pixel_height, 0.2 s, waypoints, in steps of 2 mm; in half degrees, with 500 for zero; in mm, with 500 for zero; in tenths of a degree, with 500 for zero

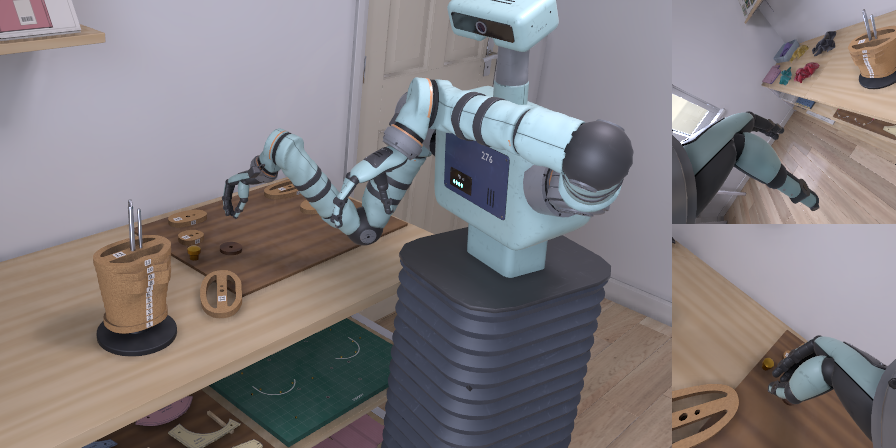R -188 741 1611, -17 97 -19, -75 0 66, 7, tips 13 29 104, 18 48 105, 3 50 105. L 76 512 1136, 0 100 0, 86 0 50, 81, tips 13 10 103, 18 -89 104, 3 -90 105. Base. Camera 1668, 3 42 90, 100 -6 0

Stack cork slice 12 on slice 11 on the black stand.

R230216458500487500531t500482500i500518500m500515500 L362212578500500500500 B500500500
